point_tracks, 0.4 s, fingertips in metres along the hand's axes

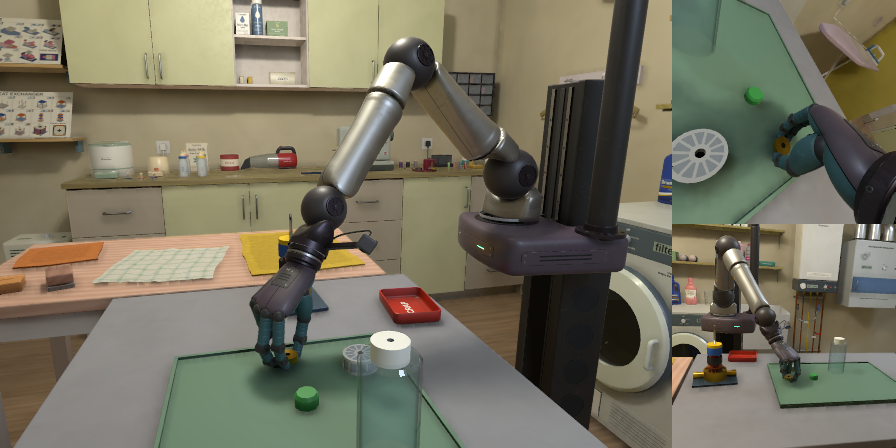R -72 200 658, 1 98 22, -58 18 -79, 22, tips 14 28 124, 23 64 125, 6 65 125, -10 42 56, -22 42 51. Base. Camera 1187, 0 -97 -22
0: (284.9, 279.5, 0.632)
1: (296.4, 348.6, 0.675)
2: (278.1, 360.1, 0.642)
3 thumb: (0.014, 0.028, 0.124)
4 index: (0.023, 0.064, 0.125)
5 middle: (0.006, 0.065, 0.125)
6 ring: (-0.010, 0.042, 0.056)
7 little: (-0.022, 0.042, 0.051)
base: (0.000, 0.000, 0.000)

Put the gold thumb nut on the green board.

0: (285.0, 281.2, 0.632)
1: (293.4, 352.0, 0.670)
2: (281.2, 359.7, 0.648)
3 thumb: (0.013, 0.028, 0.124)
4 index: (0.023, 0.062, 0.125)
5 middle: (0.006, 0.064, 0.125)
7 little: (-0.021, 0.041, 0.051)
